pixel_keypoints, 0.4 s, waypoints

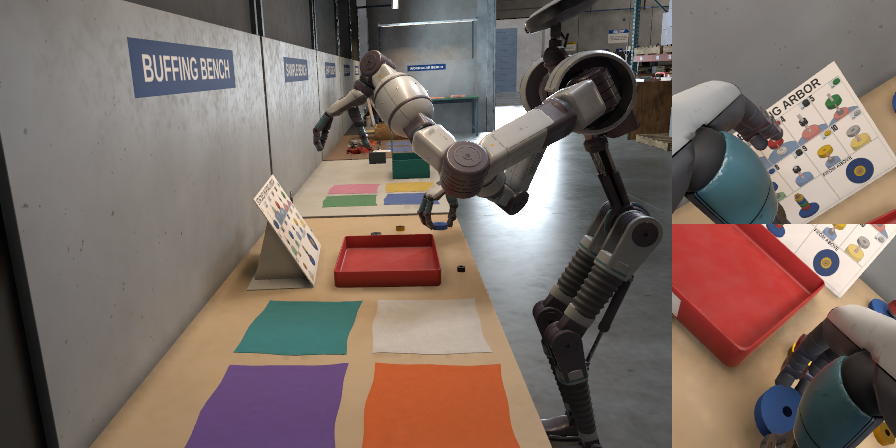R 359 -4 2073, 5 97 24, -98 9 -15, 46, tips 21 24 153, 30 90 154, 5 91 154. L 22 -248 1856, 5 97 24, 99 -3 -10, 119, tips 22 14 152, 30 -130 154, 6 -130 154. Base. Camera 586, -5 -97 -24

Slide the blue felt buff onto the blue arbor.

R598409492605460492591462494t501513497i500490498m500496499 L504321500 B500500500
